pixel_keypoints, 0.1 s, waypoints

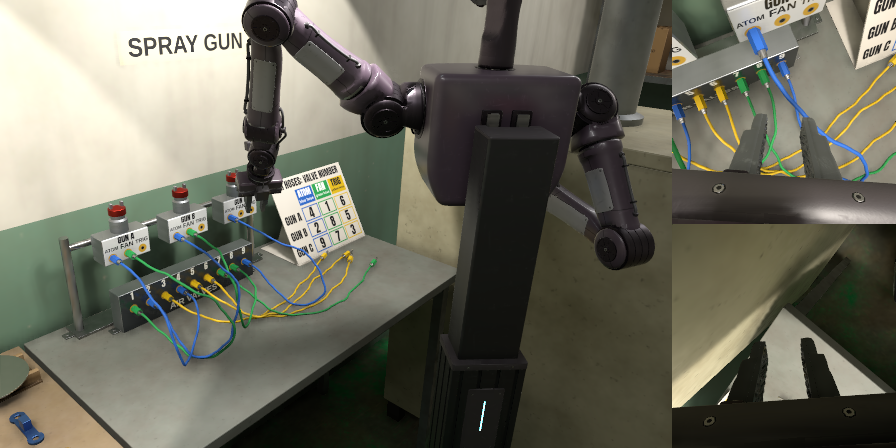R 465 -2 1631, -12 64 76, -7 76 -65, 28. L -215 -45 1486, -21 61 77, 93 -12 35, 28. Base. Camera 846, 3 -92 -40

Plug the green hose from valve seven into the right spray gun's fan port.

R672456500656488500658507500 L432425513437468512420471514 B500500500
